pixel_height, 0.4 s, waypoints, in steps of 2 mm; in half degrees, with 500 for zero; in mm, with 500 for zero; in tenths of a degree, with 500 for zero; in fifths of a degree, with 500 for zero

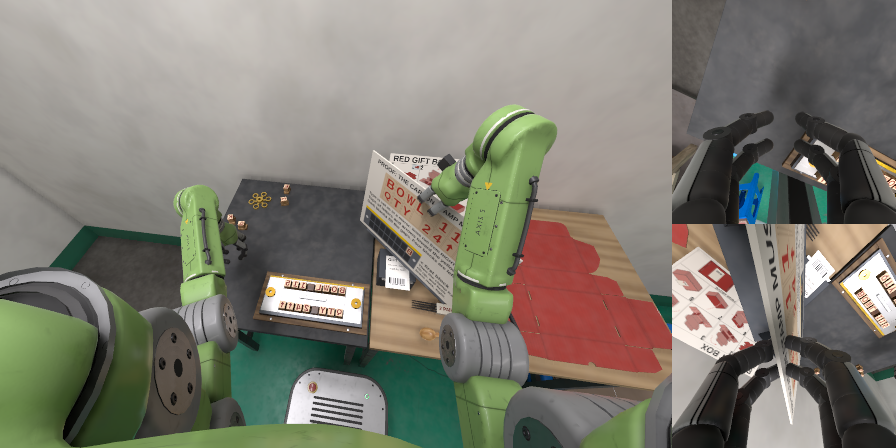R 228 458 385, -6 93 35, -82 15 -55, 0, tips 18 -6 145, 18 7 146, -18 7 146, -18 -6 146. L -328 717 384, 1 100 0, 94 -1 35, 23, tips 18 20 147, 18 -20 147, -18 -20 147, -18 20 147. Base. Head 8 55. Camera 1671, 0 82 57, 100 0 0

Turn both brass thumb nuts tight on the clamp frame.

R362207607500456500501t500524485i500464476m499466478r499537471 L232253477500501500499t500500500i500500500m500500500r500501500
